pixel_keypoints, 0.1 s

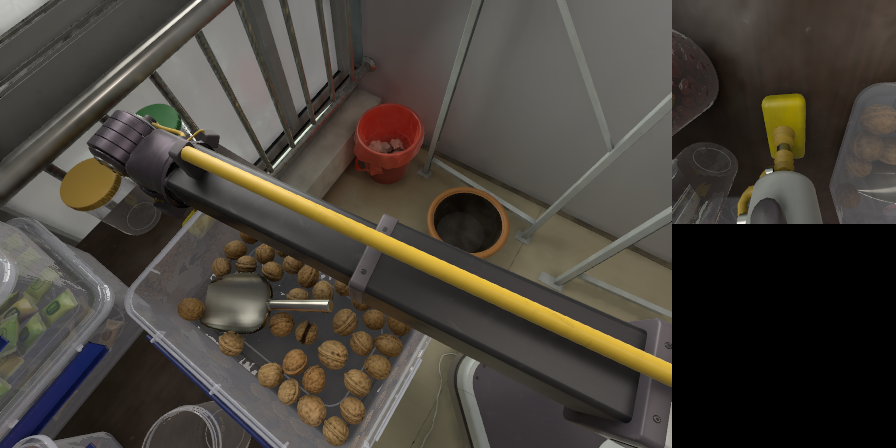R -242 -24 588, 10 39 92, 92 31 -24, 0. Camera 1279, -10 -39 -91

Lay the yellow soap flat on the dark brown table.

R330430513
